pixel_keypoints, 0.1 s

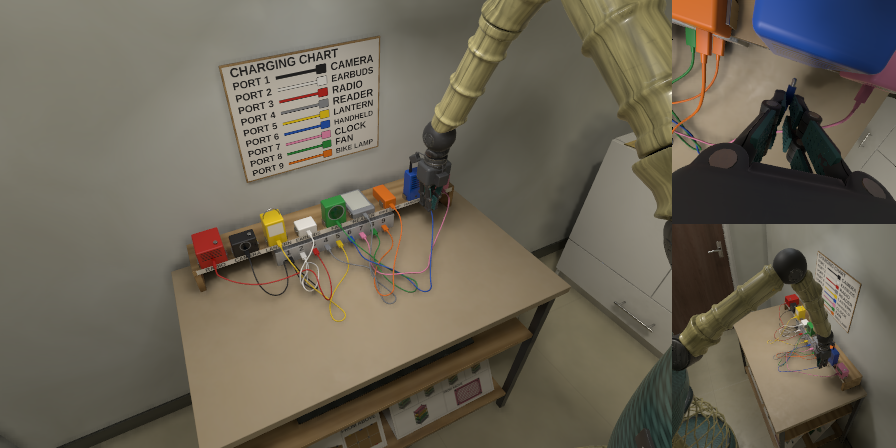R 283 -67 1200, 4 73 68, 91 -30 27, 9. Base. Camera 852, -5 -76 -64

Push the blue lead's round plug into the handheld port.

R595419505588468506593465504 B500500500
